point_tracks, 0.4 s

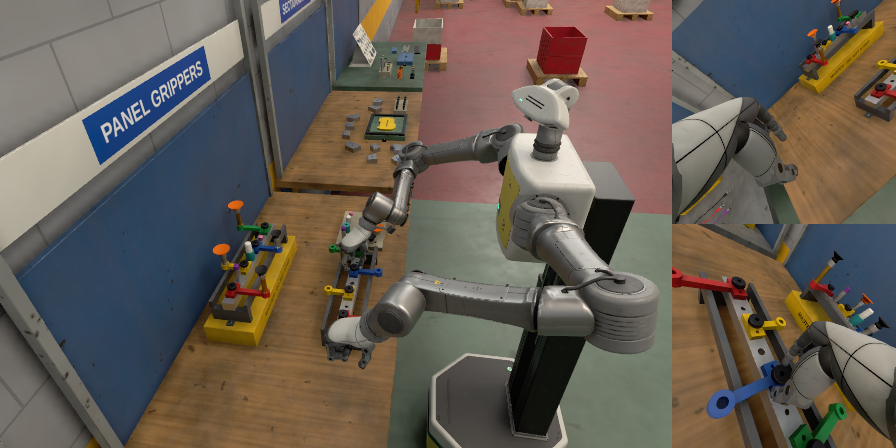R 64 146 1544, 4 81 58, -88 31 -36, 22, tips 14 24 134, 16 78 135, 7 47 80, -11 43 71. L 29 292 963, 5 81 58, 92 18 -33, 26, tips 14 -21 134, 16 -80 136, 7 -47 80, -11 -44 71. Base. Camera 1134, -5 -81 -58
0: (352.7, 237.5, 1.474)
1: (358.6, 262.6, 1.551)
2: (348.1, 266.7, 1.536)
3: (0.014, 0.024, 0.134)
4: (0.016, 0.078, 0.135)
5: (0.007, 0.047, 0.080)
6: (-0.011, 0.043, 0.071)
10: (346.5, 319.4, 0.893)
11: (358.4, 360.1, 0.956)
12: (338.6, 354.0, 0.971)
13: (0.014, -0.021, 0.134)
14: (0.016, -0.080, 0.136)
15: (0.007, -0.047, 0.080)
16: (-0.011, -0.044, 0.071)
base: (0.000, 0.000, 0.000)

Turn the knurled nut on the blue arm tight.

0: (352.7, 237.4, 1.474)
1: (356.3, 263.5, 1.548)
2: (350.6, 265.7, 1.540)
3: (0.016, 0.043, 0.130)
4: (0.018, 0.059, 0.131)
5: (0.007, 0.047, 0.078)
6: (-0.011, 0.044, 0.070)
10: (346.2, 319.6, 0.893)
11: (358.2, 360.2, 0.956)
12: (338.4, 354.2, 0.971)
